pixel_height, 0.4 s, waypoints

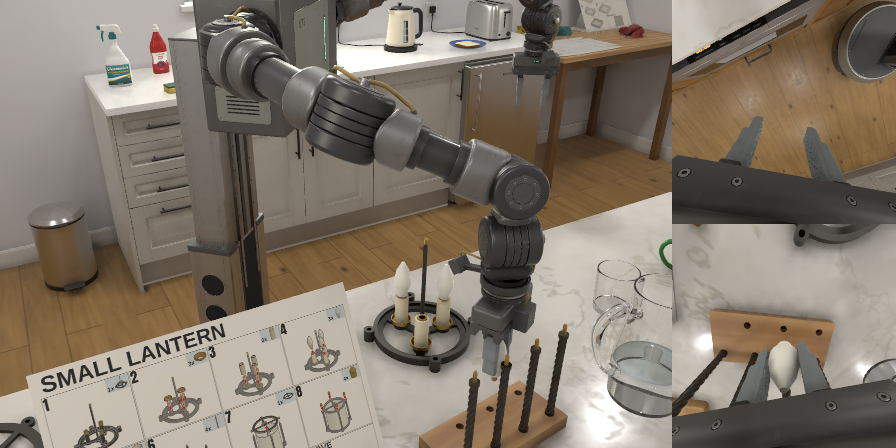R 232 635 759, 1 100 0, 61 0 79, 31. L 499 488 1609, 0 100 0, -99 0 17, 50. Base. Camera 759, -1 46 89, 100 2 0

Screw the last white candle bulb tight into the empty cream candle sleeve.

R491335159500459501470 L530100271
